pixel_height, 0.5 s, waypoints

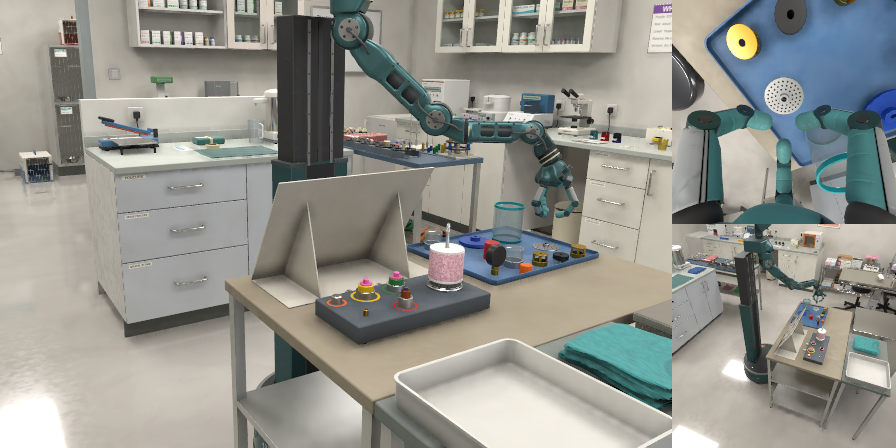R 607 413 1634, 0 100 0, -90 0 44, 30, tips 0 -24 137, 20 12 136, -20 12 136. Base. Camera 508, 0 26 97, 100 -1 0

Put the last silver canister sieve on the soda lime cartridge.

R545239026500500500501t500500500i500500500m500500500
